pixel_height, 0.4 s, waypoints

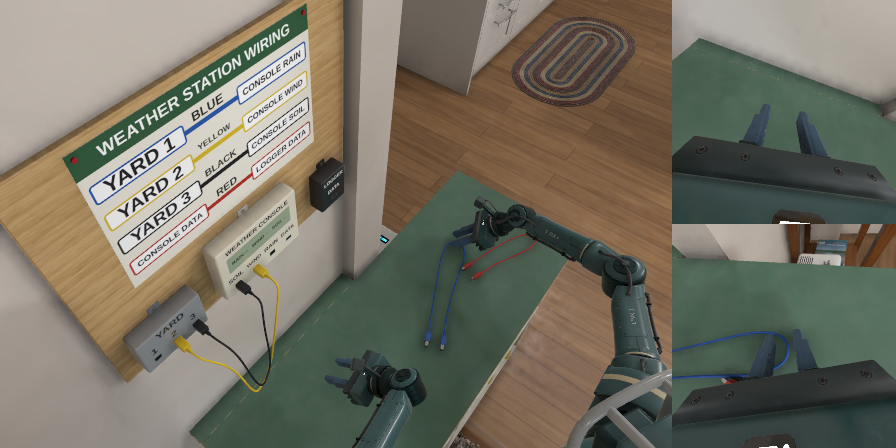R 343 1279 952, -67 71 19, 28 0 96, 26. L -8 1197 512, -71 57 41, 50 0 86, 38. Base. Camera 1304, -1 79 62, 100 1 0

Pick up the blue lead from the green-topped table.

R455240012500500500500 L335370107 B500500500
